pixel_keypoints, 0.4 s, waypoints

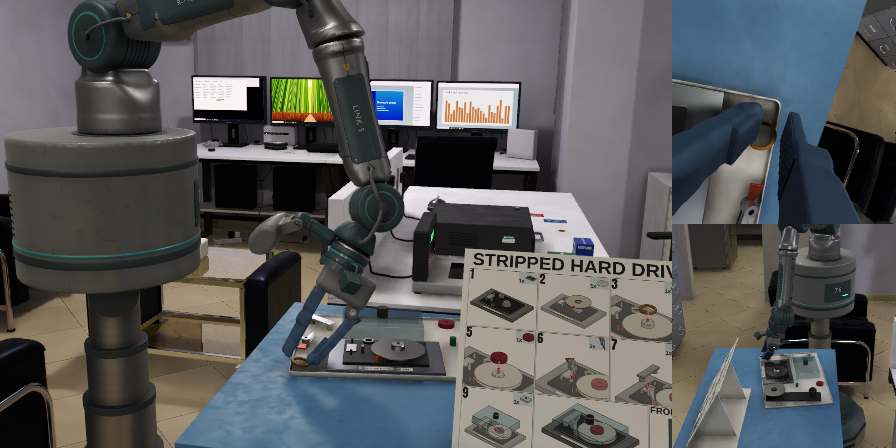R -63 190 1060, -50 87 -6, -87 -50 2, 21. Base. Camera 450, 1 -98 -22

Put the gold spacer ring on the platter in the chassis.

R497570496470683497446663498 B500500500
